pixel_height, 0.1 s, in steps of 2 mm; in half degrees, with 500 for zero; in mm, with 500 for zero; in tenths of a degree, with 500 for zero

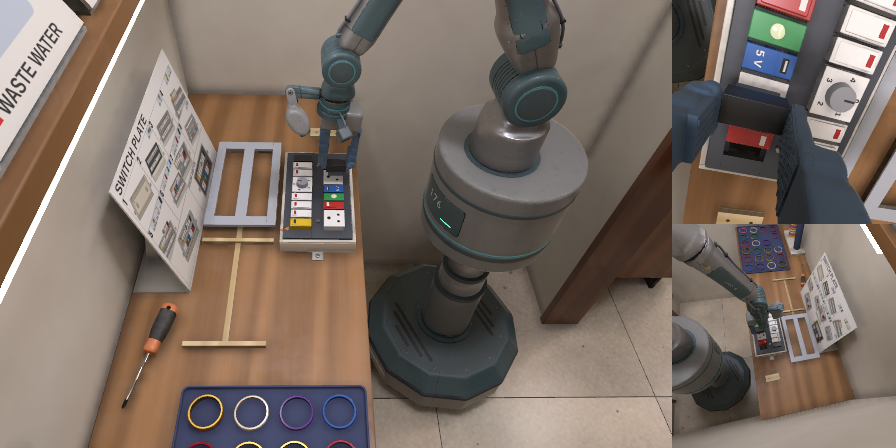R 7 767 836, -9 100 -2, -100 -9 -2, 43. Base. Camera 1731, 3 76 65, 100 -4 0

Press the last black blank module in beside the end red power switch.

R324146477502500500490 B500500500
